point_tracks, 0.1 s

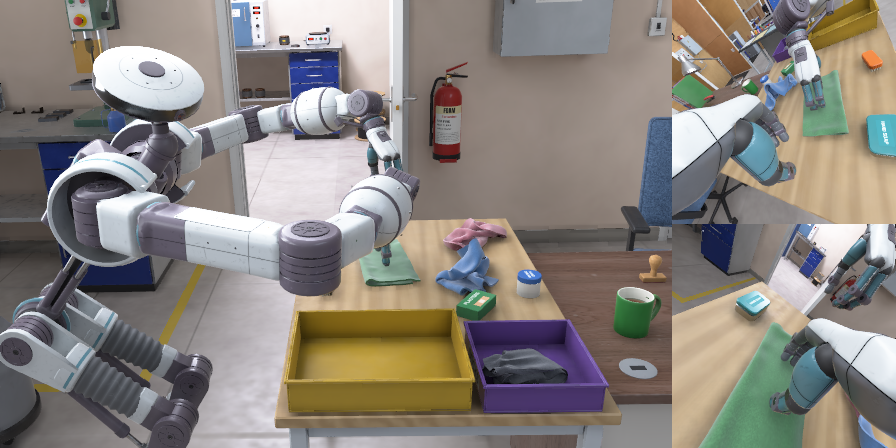R 127 74 1758, 4 92 39, -8 -39 92, 64, tips 21 16 153, 30 100 154, 6 101 154. L 141 -112 1932, 3 93 37, -56 -29 78, 41, tips 21 -27 153, 30 -88 155, 6 -88 154. Base. Camera 757, -3 -93 -37
0: (382.2, 209.0, 1.711)
1: (384.9, 257.5, 1.719)
2: (380.4, 244.0, 1.797)
3: (0.021, 0.016, 0.153)
4: (0.030, 0.100, 0.154)
5: (0.006, 0.101, 0.154)
10: (382.6, 145.1, 1.888)
11: (376.6, 182.3, 1.956)
12: (389.3, 187.3, 1.909)
13: (0.021, -0.027, 0.153)
14: (0.030, -0.088, 0.155)
15: (0.006, -0.088, 0.154)
base: (0.000, 0.000, 0.000)

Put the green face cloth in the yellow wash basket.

0: (382.5, 210.3, 1.713)
1: (385.2, 258.7, 1.721)
2: (380.4, 245.2, 1.799)
10: (382.6, 145.0, 1.888)
11: (376.6, 182.2, 1.956)
12: (389.3, 187.2, 1.908)
15: (0.006, -0.089, 0.155)
